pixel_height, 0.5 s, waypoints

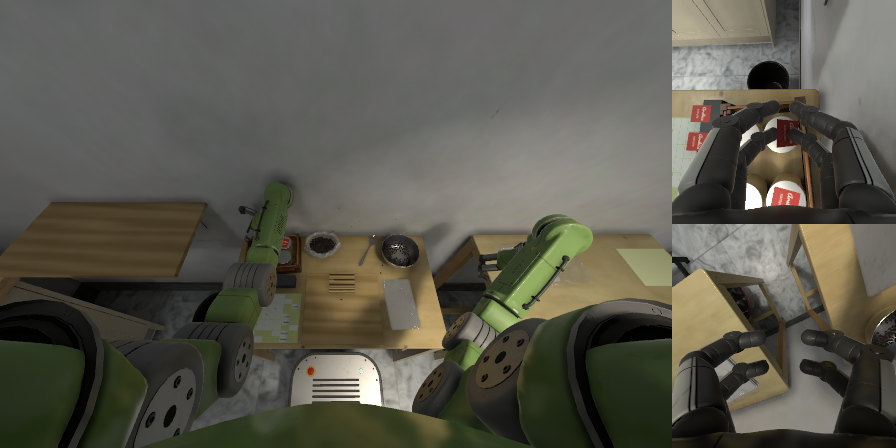R 492 670 262, 0 100 0, -90 0 43, 34, tips 18 -25 131, 18 25 131, -18 25 130, -18 -25 130. L -326 744 464, -57 82 -7, 0 9 100, 9, tips 18 13 146, 18 -12 147, -18 -13 147, -18 13 147. Base. Head 0 55. Camera 858, 0 82 57, 100 0 0

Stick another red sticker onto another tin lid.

R493277189501500500501i500500500m500500500r500500500 L252235113500501500501t500500500i500500500m500500500r500500500 B500500500
